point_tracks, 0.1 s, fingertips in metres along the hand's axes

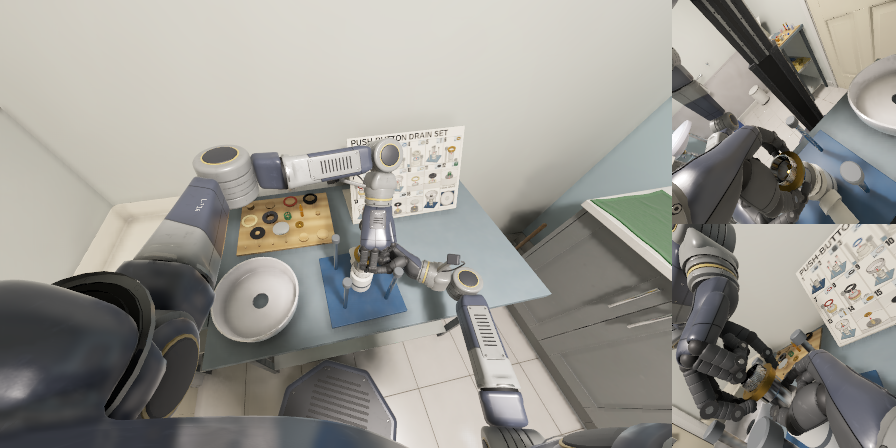R 81 100 592, -97 24 -1, -20 -77 61, 14, tips 15 26 124, 15 66 125, 7 45 62, -10 43 56, -22 42 51. L 75 75 557, 0 62 78, 5 -78 62, 49, tips 16 -15 124, 24 -79 125, 6 -78 125, -10 -43 56, -22 -42 51. Base. Head 13 52. Camera 665, 0 -62 -79
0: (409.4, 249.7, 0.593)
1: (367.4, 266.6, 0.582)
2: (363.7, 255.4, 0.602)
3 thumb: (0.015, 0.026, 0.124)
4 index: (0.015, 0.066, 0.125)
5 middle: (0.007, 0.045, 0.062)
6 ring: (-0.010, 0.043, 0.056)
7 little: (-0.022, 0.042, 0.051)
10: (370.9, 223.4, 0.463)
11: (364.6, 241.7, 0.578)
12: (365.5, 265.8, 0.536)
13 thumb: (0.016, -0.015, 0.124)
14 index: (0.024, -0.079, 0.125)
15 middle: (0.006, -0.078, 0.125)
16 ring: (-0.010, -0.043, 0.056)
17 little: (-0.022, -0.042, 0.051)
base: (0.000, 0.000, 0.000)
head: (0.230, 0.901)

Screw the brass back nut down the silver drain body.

0: (409.0, 249.6, 0.594)
1: (366.2, 264.1, 0.586)
2: (364.1, 257.5, 0.598)
3 thumb: (0.019, 0.060, 0.111)
4 index: (0.020, 0.035, 0.113)
6 ring: (-0.011, 0.042, 0.056)
7 little: (-0.021, 0.041, 0.052)
10: (370.6, 223.4, 0.462)
11: (364.2, 240.9, 0.579)
12: (365.1, 266.3, 0.535)
13 thumb: (0.016, -0.013, 0.124)
14 index: (0.024, -0.081, 0.125)
15 middle: (0.006, -0.080, 0.125)
16 ring: (-0.011, -0.043, 0.056)
17 little: (-0.021, -0.041, 0.051)
